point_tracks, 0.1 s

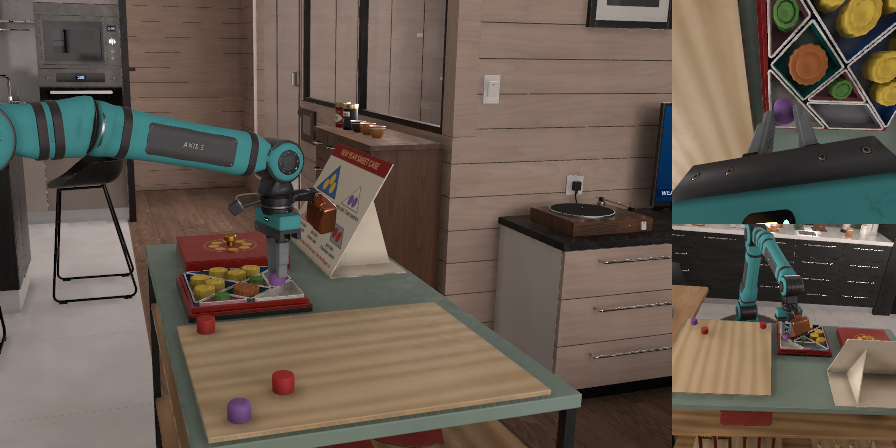R -118 92 1485, -1 97 23, -54 -20 82, 26. Camera 512, 1 -97 -23
0: (276.3, 210.4, 1.458)
1: (282.0, 271.3, 1.466)
2: (271.2, 265.6, 1.504)

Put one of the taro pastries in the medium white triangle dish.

0: (276.4, 218.4, 1.462)
1: (281.8, 279.0, 1.471)
2: (271.5, 273.3, 1.507)
